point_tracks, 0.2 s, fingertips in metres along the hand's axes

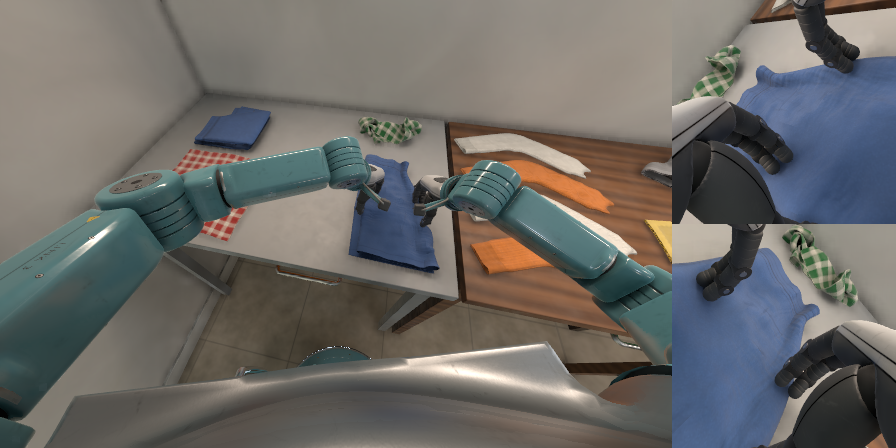R 212 -34 561, 0 54 84, 1 -84 54, 57, tips 15 11 124, 21 83 125, 4 83 125. L 81 -60 578, 0 55 84, -53 71 -47, 57, tips 15 -11 124, 21 -83 125, 4 -83 125. Base. Head -6 57. Camera 1303, 0 -54 -84
0: (438.4, 175.0, 0.460)
1: (422.7, 222.4, 0.540)
2: (416.9, 197.7, 0.582)
3 thumb: (0.015, 0.011, 0.124)
4 index: (0.021, 0.083, 0.125)
5 middle: (0.004, 0.083, 0.125)
10: (373.0, 164.2, 0.478)
11: (359.3, 210.0, 0.561)
12: (373.1, 190.4, 0.596)
13 thumb: (0.015, -0.011, 0.124)
14 index: (0.021, -0.083, 0.125)
15 middle: (0.004, -0.083, 0.125)
base: (0.000, 0.000, 0.000)
head: (-0.098, 0.998)

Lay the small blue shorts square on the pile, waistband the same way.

0: (437.6, 176.7, 0.464)
1: (422.3, 223.5, 0.544)
2: (416.3, 198.9, 0.585)
10: (373.3, 165.8, 0.482)
11: (359.7, 211.1, 0.564)
12: (373.2, 191.3, 0.600)
head: (-0.097, 0.998)
